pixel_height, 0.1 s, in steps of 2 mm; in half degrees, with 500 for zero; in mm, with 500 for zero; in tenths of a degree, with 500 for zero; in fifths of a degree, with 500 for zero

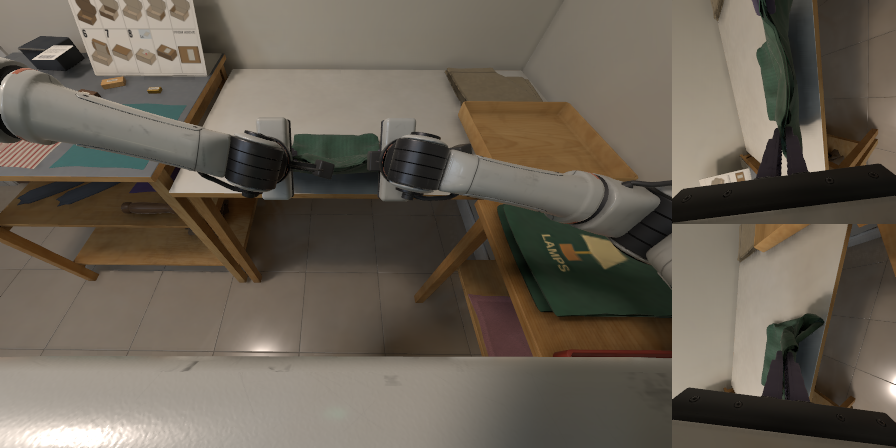R 99 373 426, 0 64 77, 0 77 -64, 5. L -100 374 430, 0 64 77, 0 77 -64, 8. Base. Head 0 56. Camera 1295, 0 83 56, 100 0 0

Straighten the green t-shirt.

R381151471500500500497 L289150470500500500499 E500499
